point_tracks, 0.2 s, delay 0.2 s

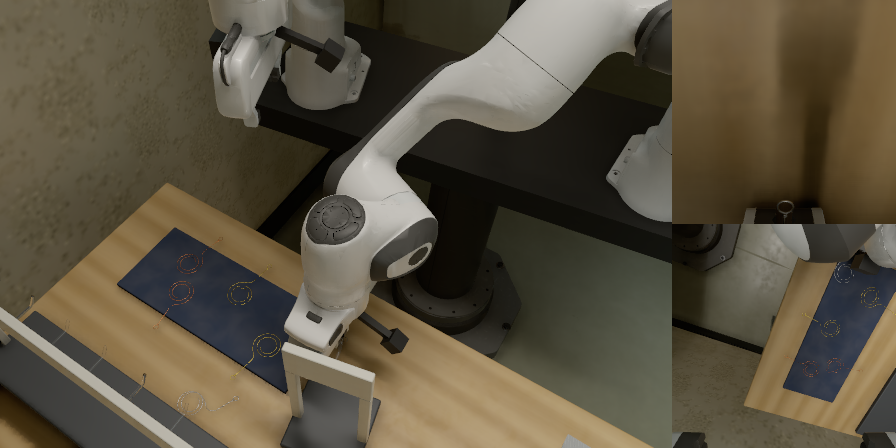R -95 -170 791, 4 65 76, -21 75 -63, 80. L 3 167 930, 1 61 79, -51 68 -53, 8. Camera 851, -1 -61 -79
0: (248.4, 6.5, 0.700)
1: (272.2, 69.0, 0.823)
2: (250.1, 116.3, 0.759)
10: (336.0, 291.0, 0.835)
11: (332.0, 339.7, 0.922)
12: (341.3, 325.4, 0.937)

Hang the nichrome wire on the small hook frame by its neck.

0: (248.5, 6.5, 0.700)
1: (272.3, 69.0, 0.822)
2: (250.2, 116.3, 0.759)
10: (335.9, 290.9, 0.835)
11: (332.4, 338.8, 0.923)
12: (340.7, 326.1, 0.936)
